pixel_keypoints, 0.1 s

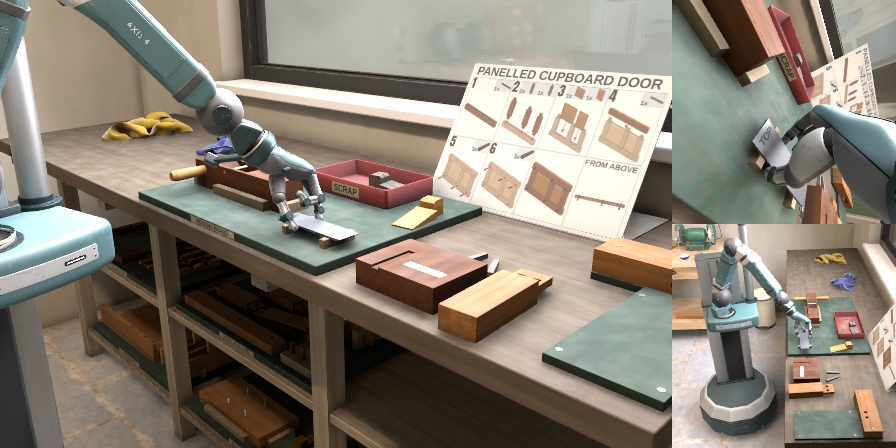R -52 -7 1163, 29 96 5, 74 -25 62, 25, tips 15 19 124, 15 75 126, 7 43 74. Base. Camera 410, -3 -95 -32

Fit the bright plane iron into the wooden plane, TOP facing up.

R449392499463494504476487495t503535488i505464487m500500497 B500500500
